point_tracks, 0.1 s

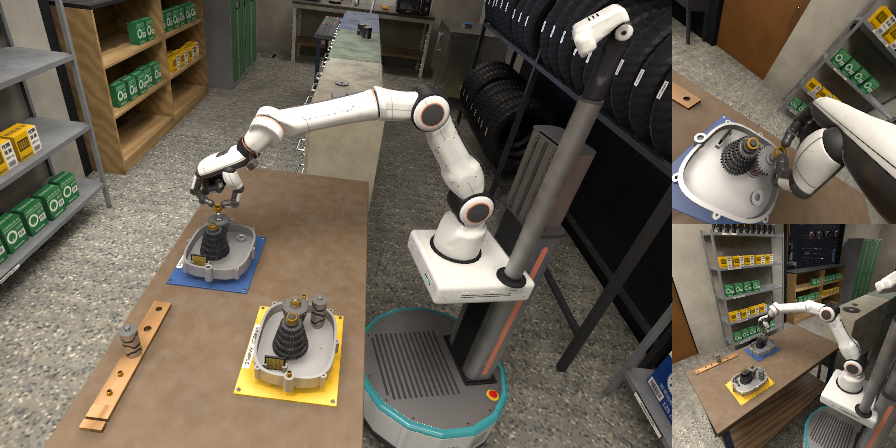R -339 -50 1200, -14 81 57, -99 -16 -2, 6, tips 24 46 155, 26 83 158, 10 64 90, -14 61 80, -31 59 72. Base. Camera 839, 10 -82 -57
0: (215.4, 168.5, 1.131)
1: (220.9, 206.3, 1.200)
2: (211.8, 204.8, 1.200)
3: (0.024, 0.046, 0.155)
4: (0.026, 0.083, 0.158)
5: (0.010, 0.064, 0.090)
6: (-0.014, 0.061, 0.080)
7: (-0.031, 0.059, 0.072)
base: (0.000, 0.000, 0.000)

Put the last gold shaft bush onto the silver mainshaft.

0: (215.5, 168.6, 1.132)
1: (219.9, 206.2, 1.201)
2: (213.0, 205.0, 1.200)
3: (0.026, 0.059, 0.149)
4: (0.028, 0.070, 0.150)
5: (0.009, 0.064, 0.090)
